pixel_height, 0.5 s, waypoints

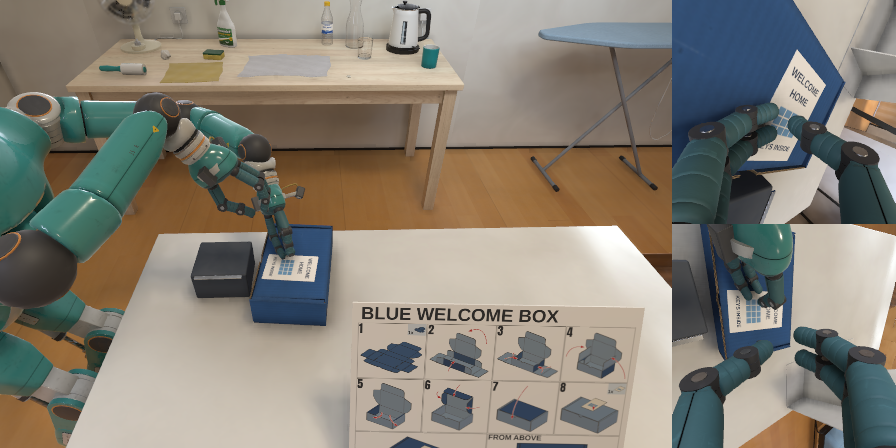R -150 490 637, 58 81 4, 81 -58 4, 18, tips 0 -18 145, 12 17 147, -12 17 146. L -101 637 670, 32 72 -62, 33 -70 -63, 8, tips 0 12 145, 12 -13 147, -12 -13 148. Base. Camera 734, 1 64 77, 100 -1 0

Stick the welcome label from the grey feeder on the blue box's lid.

R255206242500500500499t500500499i500499500m500500500 L313256092500500500502t500500500i500497501m500500499 B500500500
